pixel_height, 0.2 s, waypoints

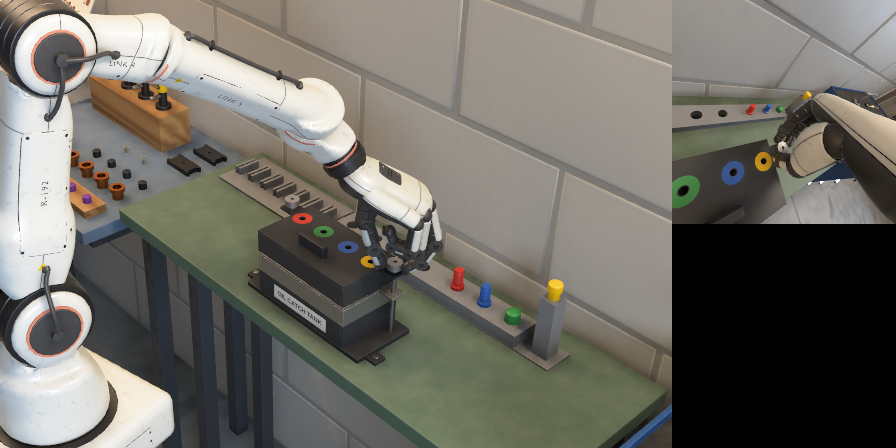R 108 904 1302, -1 100 1, 100 1 -3, 17, tips 21 49 176, 34 85 178, 9 90 177, -14 57 93, -30 56 85. Base. Camera 1059, 1 54 84, 100 -2 0

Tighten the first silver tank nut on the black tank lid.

R392258154499520500483t505538484i496480493m499483493r500500496l501500496 B500500500
